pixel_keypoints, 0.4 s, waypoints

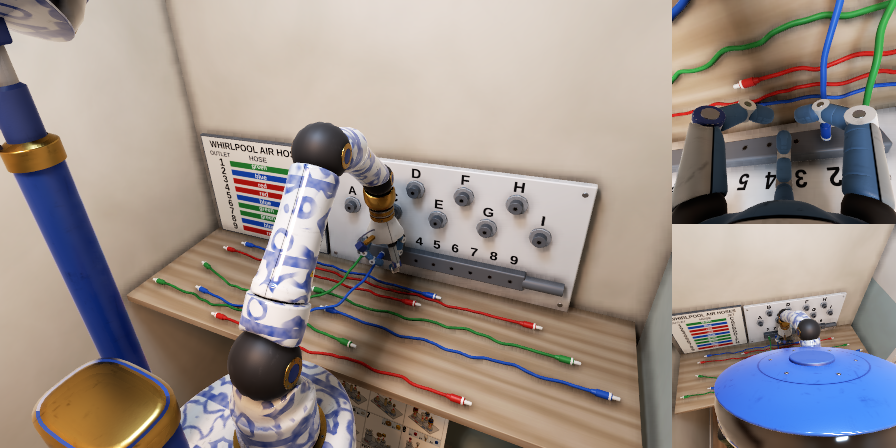R 138 106 1151, 17 83 52, -29 -47 84, 26, tips 0 -21 132, 18 11 133, -19 11 133. Base. Camera 1655, -7 -86 -50

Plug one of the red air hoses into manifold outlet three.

R553508488559573489559558484t500499500i500500500m501500500 B500500500
